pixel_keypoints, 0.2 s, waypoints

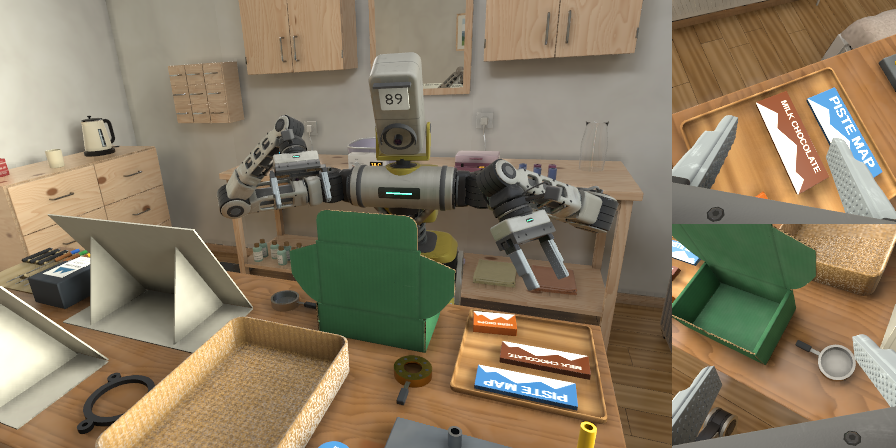R -78 -60 1077, 21 89 -40, -97 14 -20, 110. L 388 98 825, 34 90 -27, -86 19 -47, 75. Base. Camera 559, -6 -94 -35

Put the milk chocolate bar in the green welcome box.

R458400500 L676495478694594482720571496 B500500500
